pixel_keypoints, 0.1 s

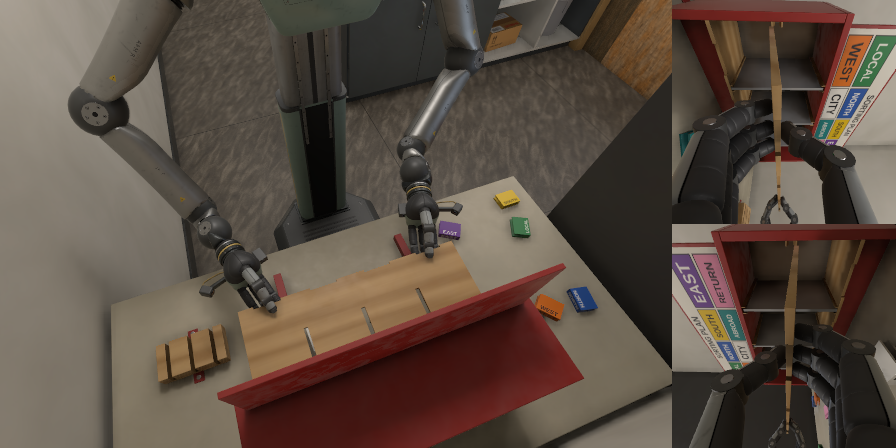R -130 167 710, 63 63 -45, -1 59 81, 2, tips 0 -4 143, 23 17 145, 0 16 145, -23 13 146. L 201 62 767, 0 83 -56, -9 -56 -83, 1, tips 0 3 143, 23 -18 146, 0 -16 145, -23 -14 146. Base. Camera 858, -2 -53 -85

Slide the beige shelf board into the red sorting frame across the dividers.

R405569504435625499436631492t500517490i500489496m500496498r500488495 L584481504593542500591547492t500483490i500514495m500508497r500511496 B500500500
